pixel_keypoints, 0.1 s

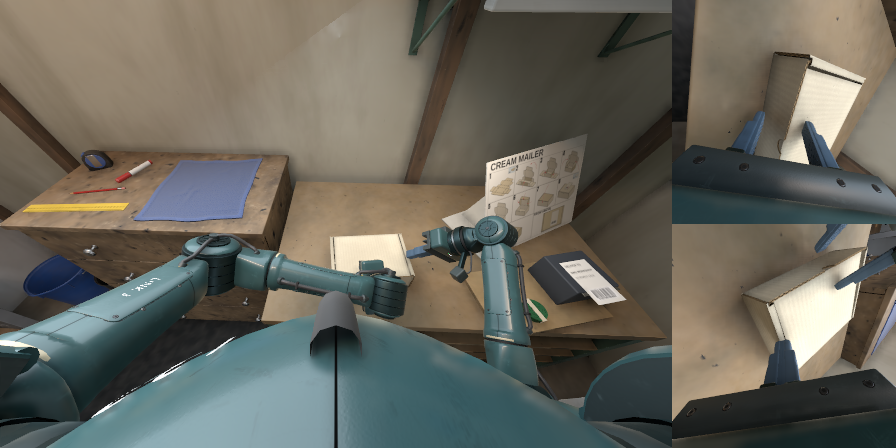R 210 84 621, -58 31 75, -81 -36 -47, 0. L 75 149 592, -7 12 99, -6 -99 12, 53. Base. Head 0 49. Camera 605, 0 -66 -75

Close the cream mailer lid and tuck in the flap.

R614530509576548510570543504 L537593511526565509527602508
